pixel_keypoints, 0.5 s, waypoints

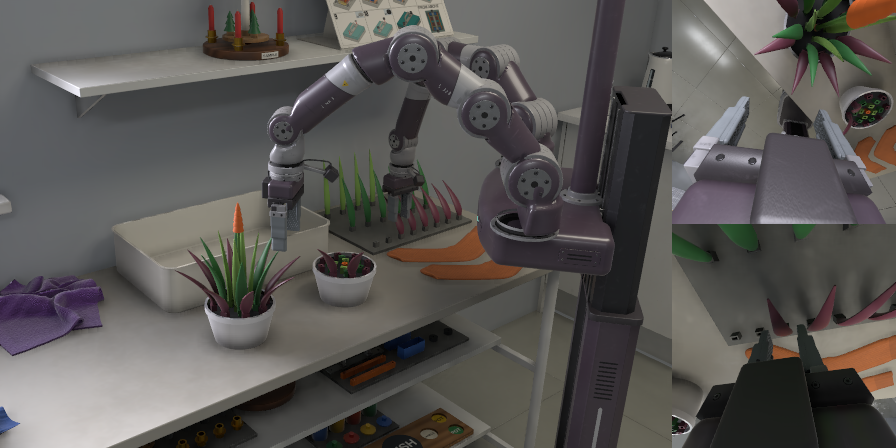R 178 -25 2253, -2 92 38, 78 -23 58, 37. L -99 21 1592, -2 92 39, 20 -37 90, 94. Base. Camera 922, 2 -92 -39

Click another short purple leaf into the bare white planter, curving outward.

R564441505554503505569496505 L450430500457498500442531500 B500500500
